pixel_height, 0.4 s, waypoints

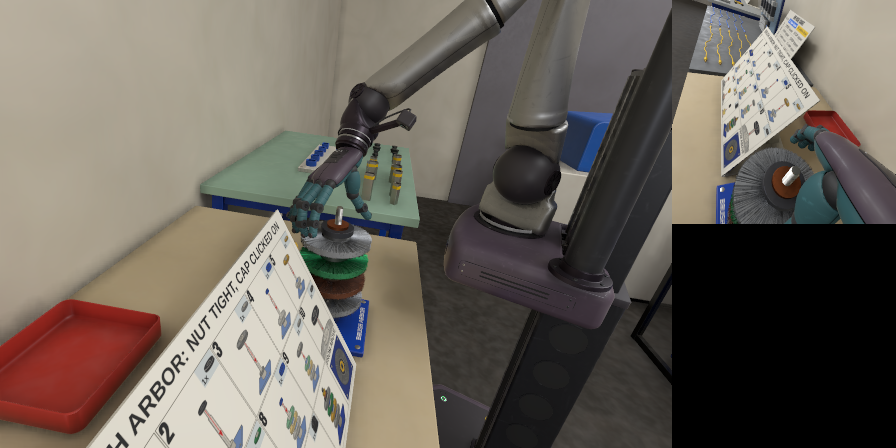R 40 270 585, 19 96 -20, -70 -1 -71, 96, tips 15 -24 115, 21 119 114, 4 121 114, -12 125 109, -29 121 89. Base. Camera 478, 5 41 91, 99 -11 0

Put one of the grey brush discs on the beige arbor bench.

R339238183500500500500t500493496i500505498m500503499r500500500l500500500 B500500500
